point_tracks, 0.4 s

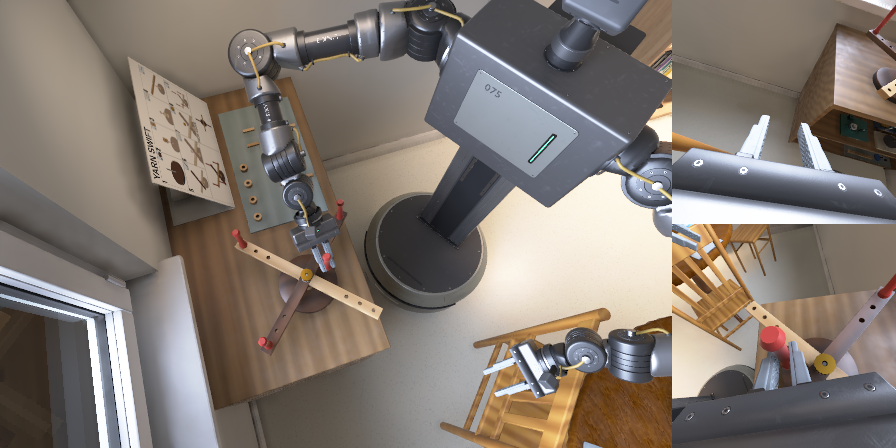R -22 103 1013, 32 87 39, -89 41 -19, 15. L 373 369 929, -70 51 50, -40 -86 33, 41. Base. Camera 1142, 2 -37 -93
0: (310.3, 222.7, 0.966)
1: (332.4, 260.5, 1.016)
2: (320.2, 266.4, 1.009)
10: (543.2, 362.8, 0.870)
11: (487.4, 367.6, 0.939)
12: (501.0, 393.1, 0.919)
base: (0.000, 0.000, 0.000)

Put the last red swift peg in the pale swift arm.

0: (335.8, 250.3, 0.947)
1: (360.9, 283.3, 1.001)
2: (355.0, 288.4, 0.996)
10: (543.3, 363.0, 0.870)
11: (487.4, 367.7, 0.940)
12: (501.1, 393.2, 0.920)
